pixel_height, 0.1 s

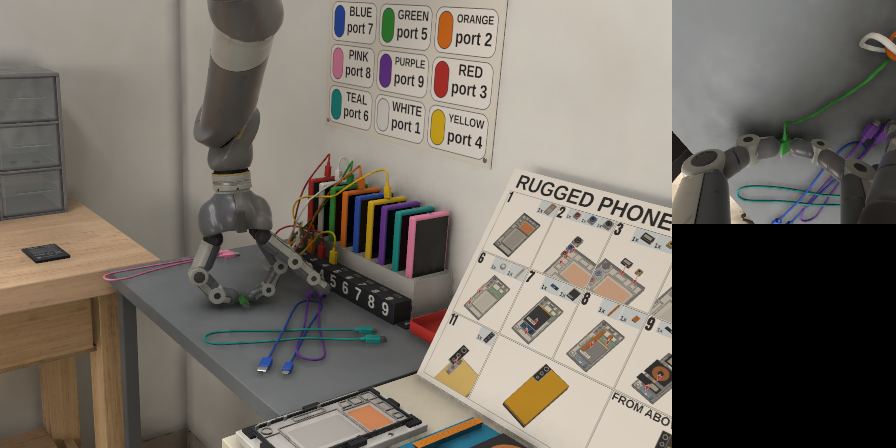R -129 464 1111, 10 99 -10, 96 -7 28, 10, tips 0 -17 158, 30 125 157, 0 16 161, -30 125 157. Base. Camera 473, 1 29 96, 100 -4 0

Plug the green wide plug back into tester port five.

R242299009500500500501t500498500i500500500m500501499r500500500
